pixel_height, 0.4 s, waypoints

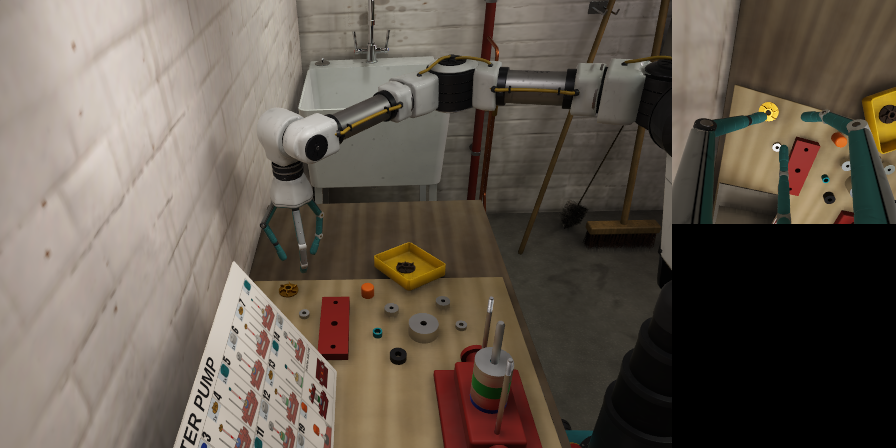R -113 689 908, 2 100 0, 96 -2 -26, 60, tips 0 -37 200, 31 18 200, -32 18 200. Camera 788, -3 56 83, 100 5 0

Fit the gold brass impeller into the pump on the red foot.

R287274057501500501499t500500500i501501500m499500500
